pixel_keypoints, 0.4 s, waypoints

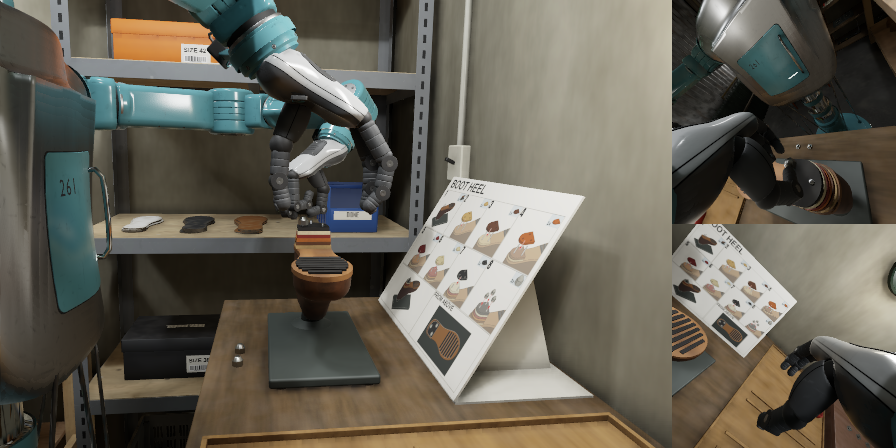R -10 -26 486, -2 99 15, 99 0 14, 69, tips 15 5 124, 21 89 126, 4 89 125. L -55 -5 821, -3 99 15, 67 -10 73, 14, tips 17 -26 107, 17 -67 108, 6 -43 74. Base. Camera 314, 2 -99 -15

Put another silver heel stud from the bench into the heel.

R492272501444459500533460502t501500500i500500500m500499500 L455370474460479482449483468t500500500i500500500m500500499 B500501500
